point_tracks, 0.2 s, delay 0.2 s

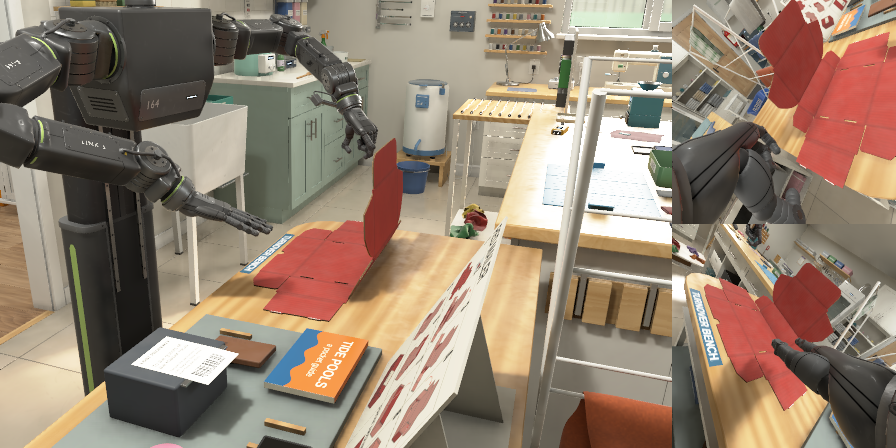R -210 40 1145, 14 92 37, 97 -21 16, 41, tips 57 74 73, 29 123 78, 5 131 83, -20 124 78, -42 104 69. L 52 -165 1528, -6 92 38, -68 -32 66, 30, tips 13 -10 91, 13 -69 91, 5 -36 63, -8 -34 55, -18 -33 50. Base. Camera 535, 2 -94 -34
0: (207.1, 183.6, 1.100)
1: (204.6, 248.2, 1.140)
2: (237.3, 241.2, 1.150)
3: (0.057, 0.074, 0.073)
4: (0.029, 0.123, 0.078)
5: (0.005, 0.131, 0.083)
6: (-0.020, 0.124, 0.078)
7: (-0.042, 0.104, 0.069)
10: (360.0, 107.5, 1.482)
11: (349.2, 153.5, 1.544)
12: (363.5, 158.5, 1.511)
13: (0.013, -0.010, 0.091)
14: (0.013, -0.069, 0.091)
15: (0.005, -0.036, 0.063)
16: (-0.008, -0.034, 0.055)
17: (-0.018, -0.033, 0.050)
base: (0.000, 0.000, 0.000)

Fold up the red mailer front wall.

0: (206.4, 182.5, 1.102)
1: (203.9, 247.1, 1.142)
2: (236.7, 240.1, 1.152)
4: (0.029, 0.122, 0.078)
5: (0.005, 0.132, 0.082)
7: (-0.041, 0.104, 0.070)
10: (359.1, 107.2, 1.485)
11: (348.5, 153.1, 1.547)
12: (362.8, 158.0, 1.514)
13: (0.013, -0.010, 0.090)
14: (0.012, -0.069, 0.092)
base: (-0.026, 0.003, 0.159)
